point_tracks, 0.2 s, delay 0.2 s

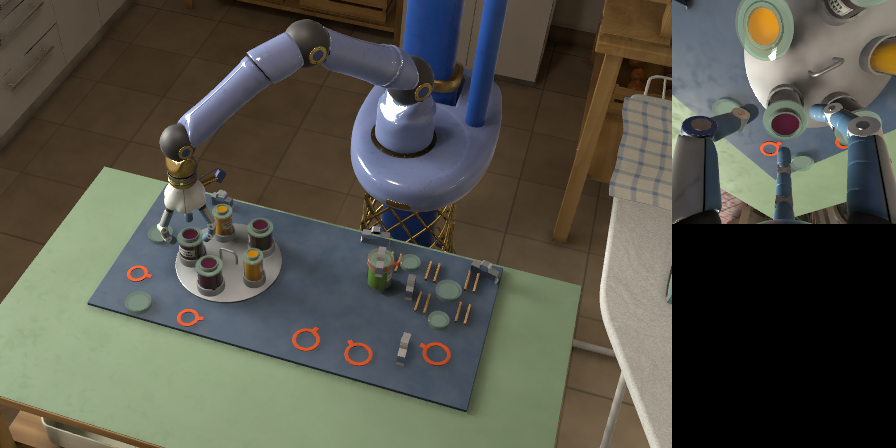R -323 14 1981, -3 70 71, 14 71 -69, 66, tips 0 -41 147, 35 21 147, -35 20 146. Base. Camera 1537, 3 -70 -72
0: (183.4, 189.5, 1.896)
1: (187.7, 215.7, 2.011)
2: (188.7, 243.5, 1.951)
3: (0.000, -0.041, 0.147)
4: (0.035, 0.021, 0.147)
5: (-0.035, 0.020, 0.146)
base: (0.000, 0.000, 0.000)

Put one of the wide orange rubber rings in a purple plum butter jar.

0: (181.7, 176.2, 1.869)
1: (186.3, 203.4, 1.984)
2: (187.3, 231.3, 1.924)
5: (-0.036, 0.021, 0.146)
